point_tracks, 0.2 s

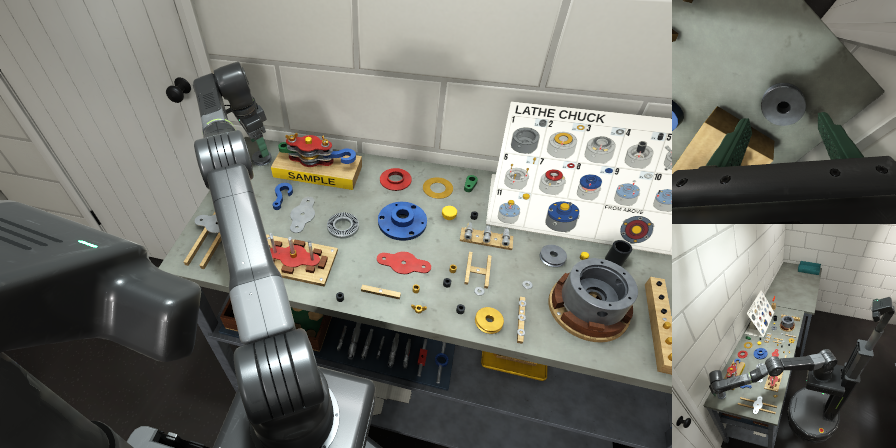R -224 -231 1385, 17 61 78, -48 -64 61, 73. Base. Camera 921, -7 -66 -75
0: (245.0, 111.2, 1.292)
1: (264.2, 152.4, 1.357)
2: (252.1, 135.3, 1.413)
base: (0.000, 0.000, 0.000)

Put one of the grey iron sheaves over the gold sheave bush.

0: (245.6, 115.0, 1.301)
1: (264.7, 155.7, 1.366)
2: (252.7, 138.7, 1.422)
